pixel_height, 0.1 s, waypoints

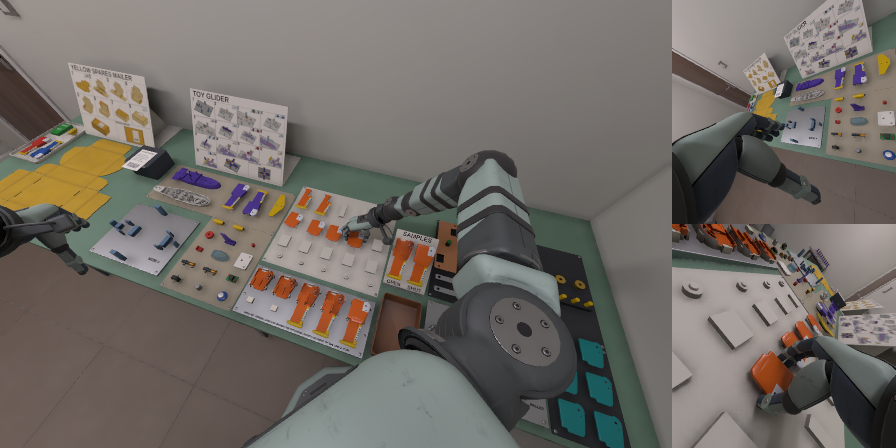R 68 736 465, -4 100 -1, -98 -4 22, 49, tips 13 7 105, 20 69 105, 5 69 106, -8 34 54. L -425 360 213, 0 100 0, 52 0 -85, 81, tips 13 10 103, 18 -89 104, 3 -89 105, -11 -90 102. Base. Head -31 54. Camera 749, 0 81 58, 100 0 0

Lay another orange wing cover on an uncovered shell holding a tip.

R354236019500500500485t500504500i500499500m500499500r500500498 L079244389500500500500 B501500500 E501500
